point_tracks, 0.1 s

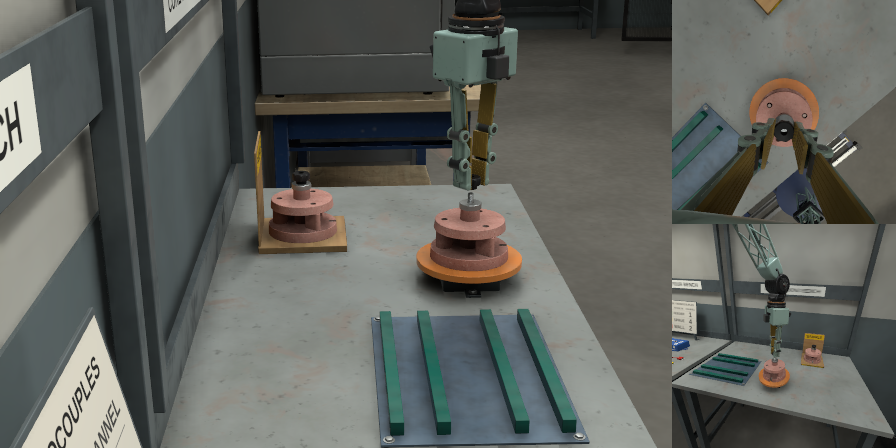R 230 -88 1632, 2 94 34, 78 -23 58, 30. Base. Camera 683, -2 -94 -35
0: (472.6, 102.0, 1.591)
1: (460.1, 174.2, 1.618)
2: (480.5, 168.5, 1.647)
base: (0.000, 0.000, 0.000)

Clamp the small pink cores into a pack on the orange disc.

0: (473.2, 104.3, 1.591)
1: (462.5, 175.8, 1.621)
2: (479.0, 171.0, 1.645)
